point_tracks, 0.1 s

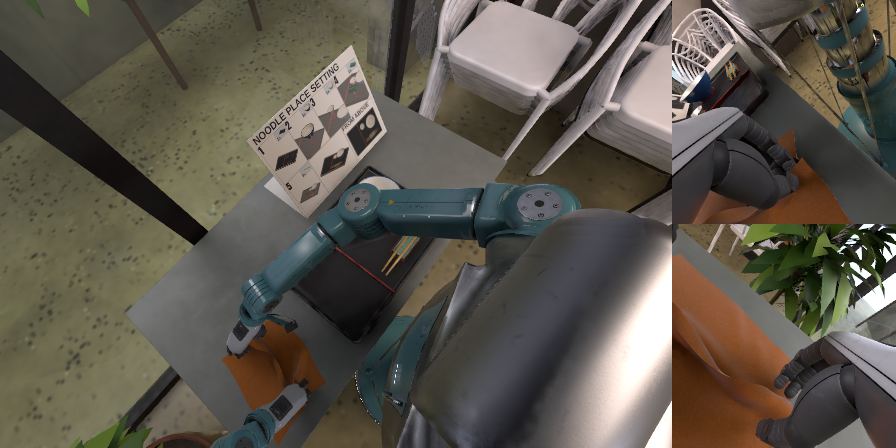R -214 304 813, 5 41 91, -74 63 -24, 36, tips 15 21 125, 21 73 125, 4 73 126. L -92 426 762, 6 40 92, -67 70 -26, 0, tips 14 -45 122, 21 -58 125, 4 -56 124. Base. Camera 1681, -6 -40 -91
0: (237.0, 336.6, 0.703)
1: (261.3, 332.3, 0.819)
2: (243.9, 347.9, 0.806)
3: (0.015, 0.021, 0.125)
4: (0.021, 0.073, 0.125)
5: (0.004, 0.073, 0.126)
10: (287.5, 404.8, 0.652)
11: (294.4, 401.5, 0.760)
12: (300.2, 394.6, 0.765)
13: (0.014, -0.045, 0.122)
14: (0.021, -0.058, 0.125)
15: (0.004, -0.056, 0.124)
base: (0.000, 0.000, 0.000)

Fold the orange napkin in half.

0: (235.9, 337.6, 0.702)
1: (261.8, 331.9, 0.820)
2: (241.4, 350.2, 0.804)
3: (0.015, 0.014, 0.125)
4: (0.021, 0.080, 0.125)
5: (0.004, 0.080, 0.126)
13: (0.018, -0.057, 0.117)
14: (0.020, -0.046, 0.121)
15: (0.005, -0.053, 0.122)
